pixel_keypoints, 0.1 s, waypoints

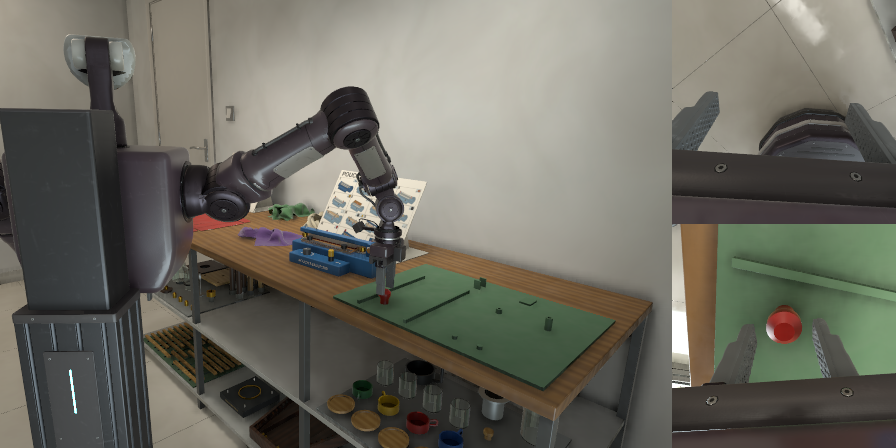R 127 160 1150, -2 97 23, 50 -19 84, 48. L -675 239 1470, -2 97 23, 100 0 7, 110. Base. Camera 1237, 2 -97 -23

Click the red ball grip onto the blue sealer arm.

R550532502542604505552593499 L292555500316606500275607500 B500500500
